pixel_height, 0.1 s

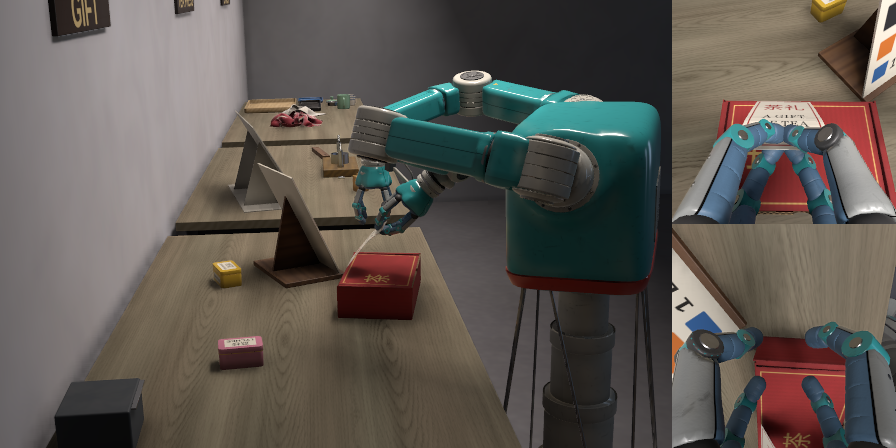R 72 523 2019, -3 100 0, 63 2 -78, 50, tips 0 -32 123, 32 0 123, 0 32 123, -32 0 123. L 83 494 1821, -73 67 11, -36 -52 77, 1, tips 0 6 122, 7 0 122, 0 -8 122, -8 0 122. Base. Camera 665, -1 26 97, 100 3 0

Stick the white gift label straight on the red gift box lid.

R372216142500500500499i500500500m500500500r500500500 L387228162500501500499t500496498i492500496m501508496r508502496 B500500500
